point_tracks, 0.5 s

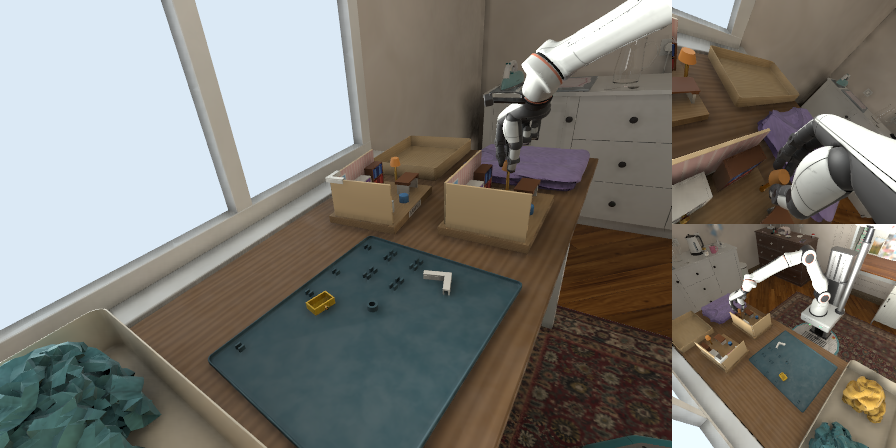R 478 -170 967, 16 86 49, 13 -51 85, 21, tips 21 45 177, 33 86 177, 8 87 178, -14 61 80, -31 59 72. Base. Camera 486, -14 -87 -47
0: (511.9, 117.7, 0.908)
1: (510.2, 164.1, 0.949)
2: (505.9, 158.8, 0.984)
3: (0.021, 0.045, 0.177)
4: (0.033, 0.086, 0.177)
5: (0.008, 0.087, 0.178)
6: (-0.014, 0.061, 0.080)
7: (-0.031, 0.059, 0.072)
base: (0.000, 0.000, 0.000)

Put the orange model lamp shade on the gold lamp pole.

0: (511.9, 117.6, 0.908)
1: (510.3, 164.2, 0.948)
2: (505.7, 158.6, 0.985)
3: (0.021, 0.043, 0.177)
4: (0.033, 0.088, 0.178)
5: (0.008, 0.089, 0.178)
6: (-0.015, 0.061, 0.080)
7: (-0.030, 0.059, 0.073)
